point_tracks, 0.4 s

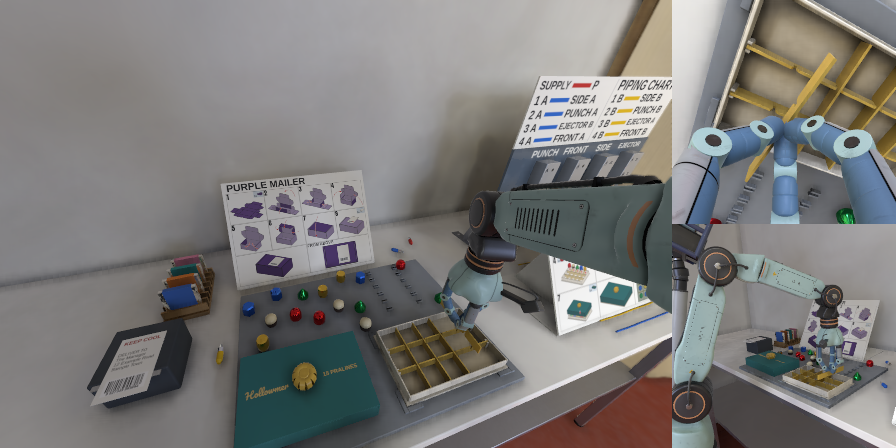R 262 202 507, 0 86 51, -98 11 -19, 0, tips 0 -8 147, 6 5 146, -5 4 146. Base. Camera 1367, 0 -86 -51
0: (475.7, 275.5, 0.447)
1: (462.8, 317.1, 0.509)
2: (454.5, 318.8, 0.505)
3: (0.000, -0.008, 0.147)
4: (0.006, 0.005, 0.146)
5: (-0.005, 0.004, 0.146)
base: (0.000, 0.000, 0.000)

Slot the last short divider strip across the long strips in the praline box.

0: (483.7, 284.4, 0.438)
1: (470.9, 324.9, 0.502)
2: (459.6, 328.3, 0.495)
3: (0.000, 0.009, 0.137)
4: (-0.013, -0.007, 0.132)
5: (0.012, -0.007, 0.133)
